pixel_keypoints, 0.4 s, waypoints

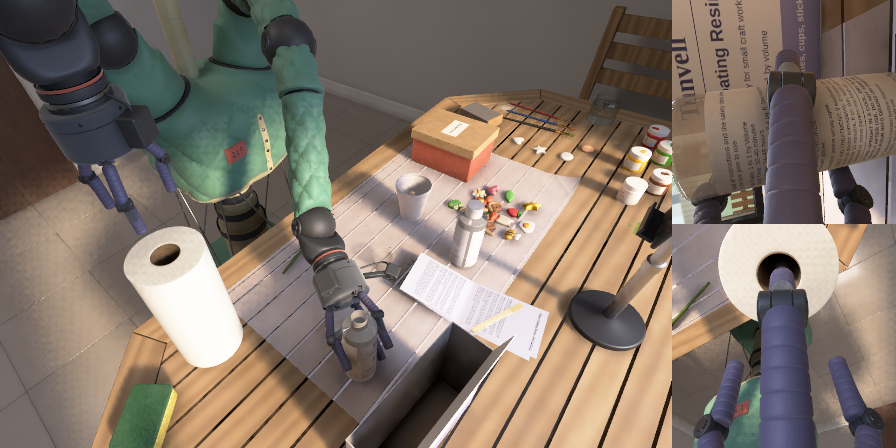R -254 -25 506, 7 71 70, -63 57 -52, 78. L 53 197 591, 38 79 -47, -49 61 62, 69. Camera 624, -6 -71 -70

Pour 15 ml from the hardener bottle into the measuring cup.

R325372523379462516337518522 L503587498521706493550673503
